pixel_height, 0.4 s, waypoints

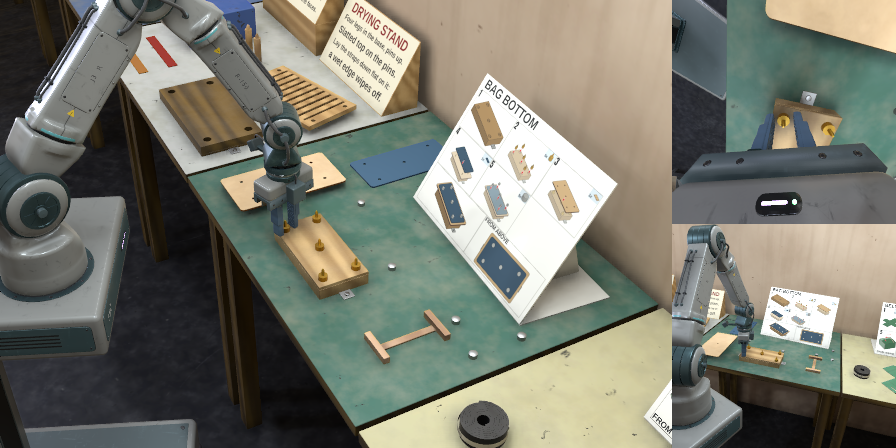R -102 1048 1382, 0 100 0, 71 0 70, 27. Base. Camera 1090, 0 60 80, 100 0 0

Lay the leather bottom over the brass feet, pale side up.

R284205088500500500522 B500500500
